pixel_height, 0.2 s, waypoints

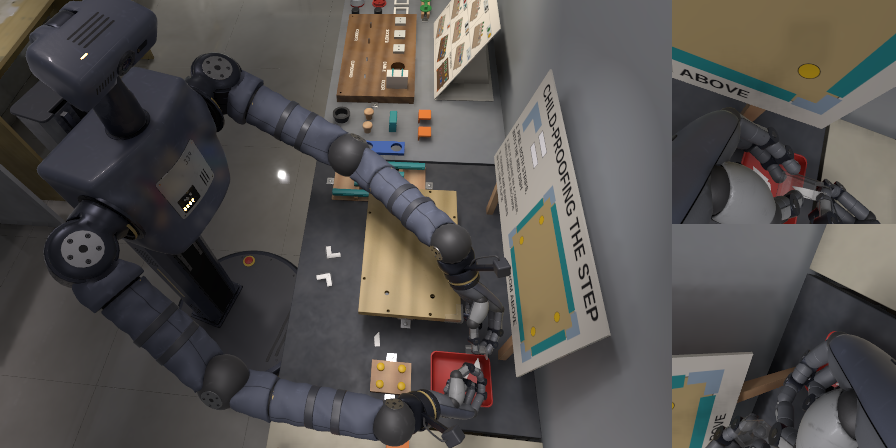R 216 879 206, 59 7 80, 50 74 -44, 0, tips 17 40 106, 19 52 108, 7 44 64, -10 41 57, -21 41 52. L 221 862 244, -16 54 -83, -80 -56 -21, 12, tips 15 -34 124, 24 -60 125, 6 -61 125, -11 -43 56, -22 -42 51. Base. Camera 1035, -6 85 53, 100 7 0

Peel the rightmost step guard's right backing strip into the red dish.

R472372125474500518500t502510494i502490493m500500500r500500500l500501499 L480345174500500500488t502489497i498509497m500504498r501501500l500500500 B500500500
